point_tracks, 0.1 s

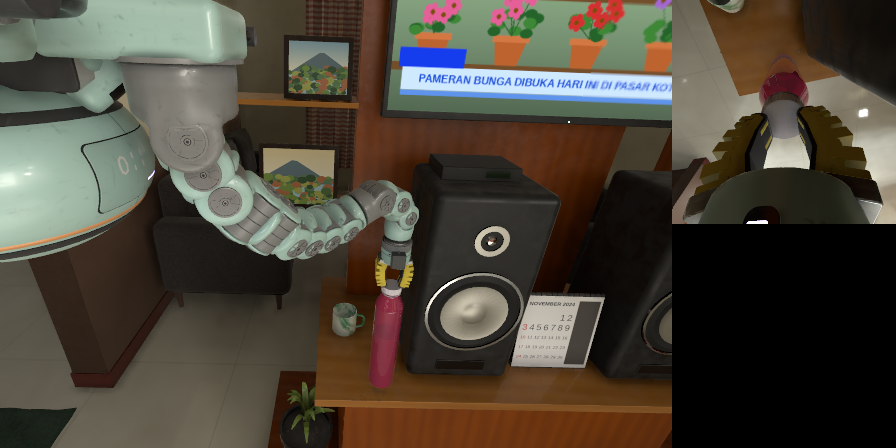R 140 141 877, -3 89 45, 100 4 -3, 28. Camera 844, 4 -90 -43
0: (396.5, 237.2, 0.823)
1: (381.8, 279.1, 0.878)
2: (401.1, 280.0, 0.876)

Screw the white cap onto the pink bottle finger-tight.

0: (394.3, 242.2, 0.827)
1: (379.7, 283.9, 0.880)
2: (398.1, 284.9, 0.879)
